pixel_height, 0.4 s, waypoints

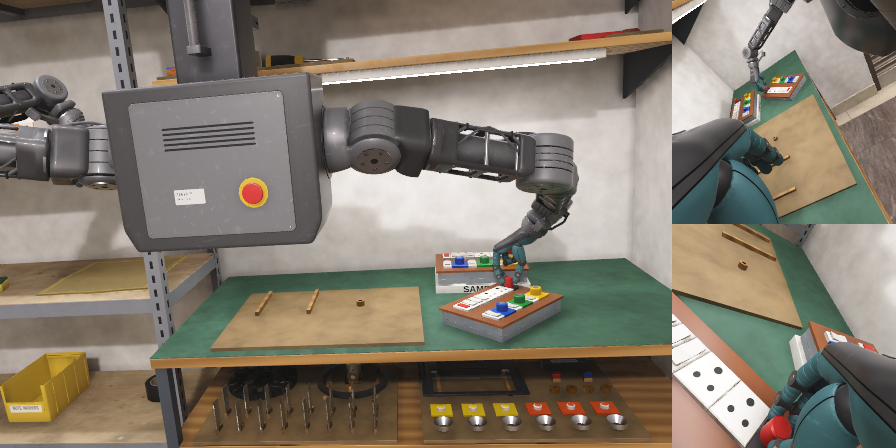R 411 469 1365, 1 100 -2, -78 2 63, 11, tips 14 34 124, 25 62 126, 6 57 124, -10 41 58. L -538 119 1257, -1 100 2, -100 0 -6, 96, tips 15 12 123, 21 -106 124, 4 -106 125, -13 -107 122. Base. Camera 538, -2 21 98, 100 8 0

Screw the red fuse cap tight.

R509278068500573500489t504519493i497485495m500493497r500501499 L105179419500500500500t500500500r500501500
